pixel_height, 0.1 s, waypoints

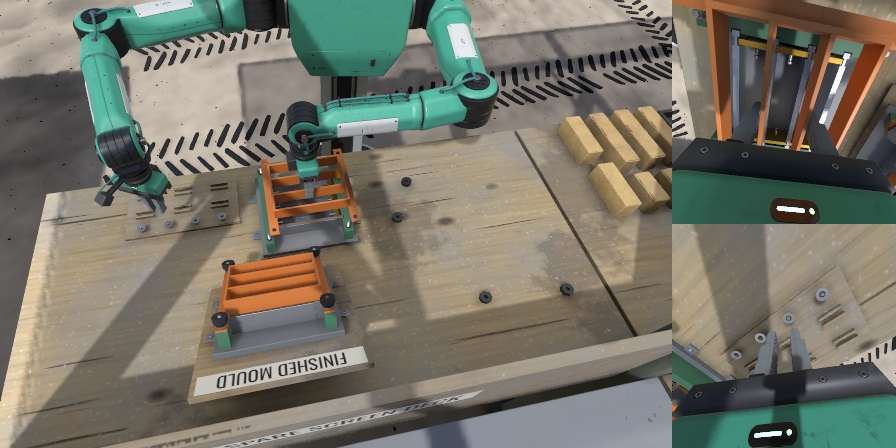R -427 838 581, 0 100 0, -96 0 28, 16. L -61 837 655, 0 100 0, 19 0 -98, 55. Base. Camera 953, 1 84 54, 100 -1 0

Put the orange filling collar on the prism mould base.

R156206114 L306182118500501500490
